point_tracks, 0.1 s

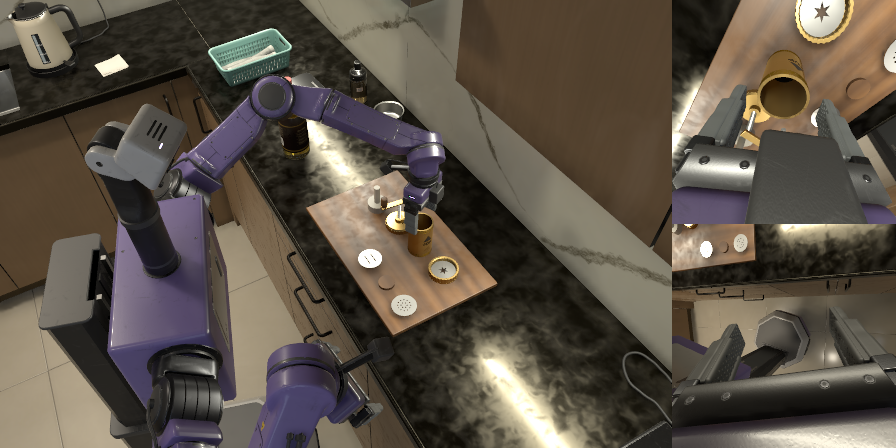R 22 232 882, 30 24 92, 59 71 -38, 94. L 202 -18 1429, 7 66 74, -58 63 -51, 80. Base. Camera 1193, -7 -67 -74
0: (324.2, 381.7, 0.771)
1: (327.0, 350.7, 0.904)
2: (373.8, 413.8, 0.861)
10: (422.2, 179.1, 1.340)
11: (409.3, 228.8, 1.404)
12: (430.5, 202.5, 1.455)
base: (0.000, 0.000, 0.000)

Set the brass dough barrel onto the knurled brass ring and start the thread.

0: (324.2, 381.3, 0.771)
1: (327.0, 350.4, 0.904)
2: (373.8, 413.6, 0.861)
10: (421.7, 190.7, 1.369)
11: (409.0, 239.1, 1.432)
12: (429.9, 213.0, 1.484)
base: (0.000, 0.000, 0.001)
